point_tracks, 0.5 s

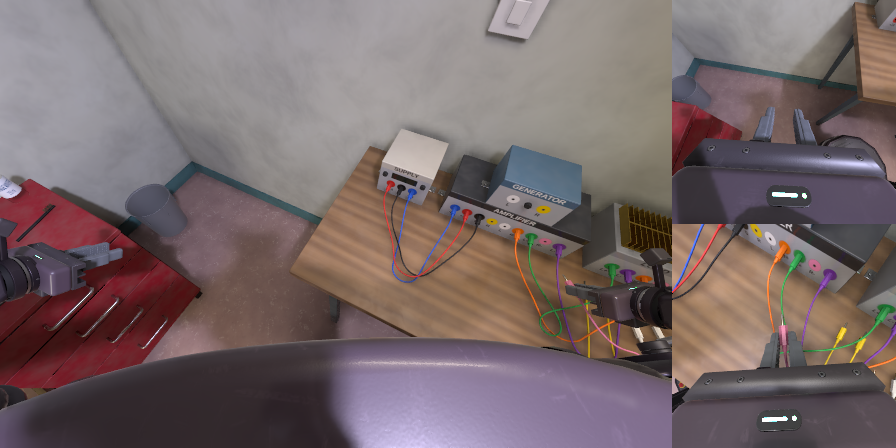R 543 148 588, -9 4 100, 98 -16 9, 12. L -472 57 541, 27 -20 94, 93 32 -20, 27. Base. Camera 1476, 0 -53 -85
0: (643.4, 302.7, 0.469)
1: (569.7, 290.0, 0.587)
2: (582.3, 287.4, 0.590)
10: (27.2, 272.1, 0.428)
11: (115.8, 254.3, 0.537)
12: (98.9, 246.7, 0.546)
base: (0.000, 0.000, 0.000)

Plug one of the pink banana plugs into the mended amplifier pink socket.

0: (609.1, 273.0, 0.508)
1: (556.8, 264.9, 0.628)
2: (565.6, 266.3, 0.626)
10: (27.2, 272.1, 0.428)
11: (115.8, 254.3, 0.537)
12: (98.9, 246.6, 0.546)
